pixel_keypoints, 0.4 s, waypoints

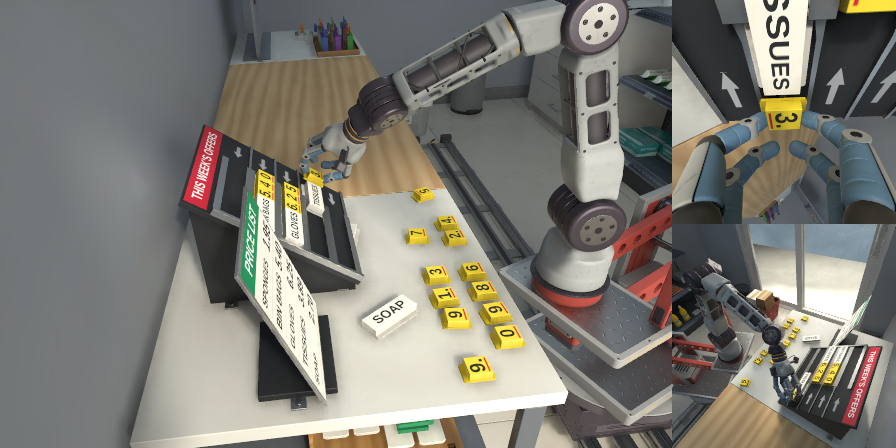R -40 -129 1139, -52 39 76, -84 -41 -36, 33, tips 19 -23 146, 18 26 147, -18 13 144, -18 -13 144. Base. Camera 629, -4 -84 -55

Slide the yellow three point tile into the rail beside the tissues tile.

R509379505487424501473412505t500507498i500488497m500500500r500500500 B500500500
